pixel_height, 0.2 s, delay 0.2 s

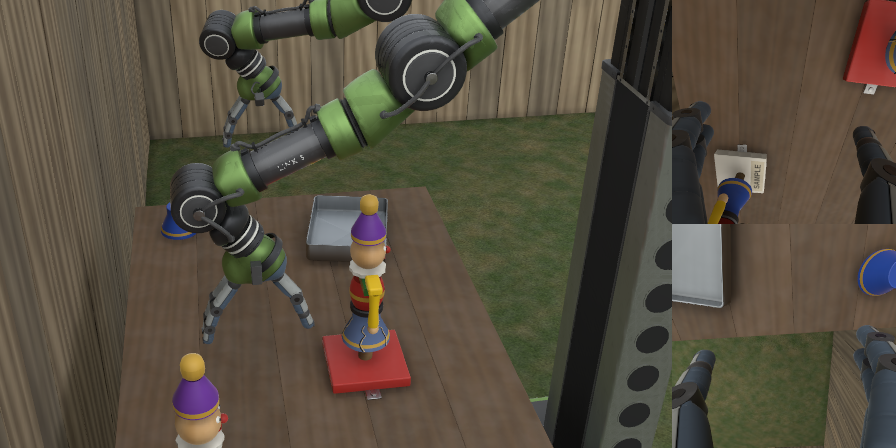R -154 810 1684, 0 100 0, -98 0 -17, 126, tips 0 -75 146, 12 74 147, -12 74 147. L -114 812 1043, 0 100 0, 98 0 17, 126, tips 0 75 145, 12 -74 147, -12 -74 147. Base. Camera 991, 0 52 85, 100 0 0

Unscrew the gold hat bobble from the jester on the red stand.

R260131190 L257319188
